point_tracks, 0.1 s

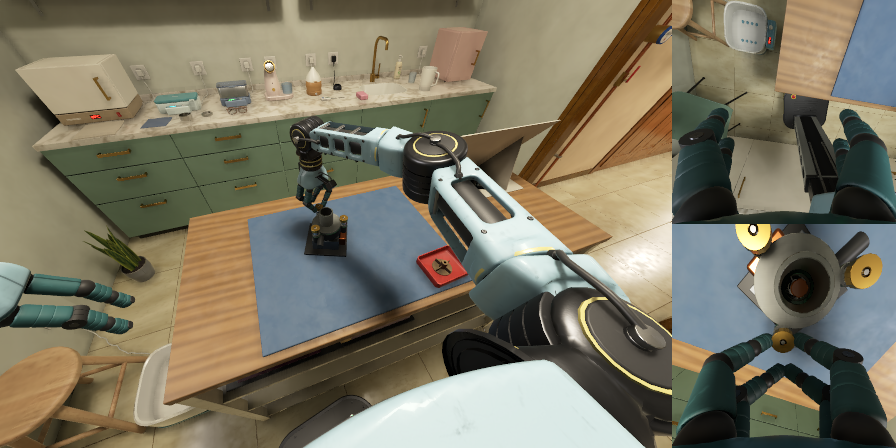R -66 -64 696, 0 69 73, -72 50 -48, 18, tips 18 -18 130, 19 16 131, -19 6 127, -19 -6 127. L -329 134 260, 0 69 73, 88 -34 33, 112, tips 19 66 131, 19 -66 131, -19 -66 131, -19 66 131. Base. Head -28 47. Camera 577, 0 -69 -73
0: (310.8, 168.9, 0.609)
1: (318.5, 199.5, 0.705)
2: (309.2, 205.1, 0.687)
3: (0.018, -0.018, 0.130)
4: (0.019, 0.016, 0.131)
5: (-0.019, 0.006, 0.127)
6: (-0.019, -0.006, 0.127)
10: (-90.9, 289.3, 0.173)
11: (119.4, 311.3, 0.282)
12: (-28.2, 369.7, 0.239)
13: (0.019, 0.066, 0.131)
14: (0.019, -0.066, 0.131)
15: (-0.019, -0.066, 0.131)
16: (-0.019, 0.066, 0.131)
base: (0.000, 0.000, 0.000)
head: (-0.494, 0.812)

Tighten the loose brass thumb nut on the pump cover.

0: (314.5, 167.7, 0.612)
1: (320.6, 200.6, 0.701)
2: (313.4, 201.6, 0.698)
3: (0.018, -0.006, 0.126)
4: (0.019, -0.005, 0.122)
5: (-0.019, -0.001, 0.124)
6: (-0.019, 0.002, 0.123)
10: (-90.7, 289.2, 0.173)
11: (119.6, 311.2, 0.282)
12: (-28.1, 369.7, 0.239)
head: (-0.491, 0.812)
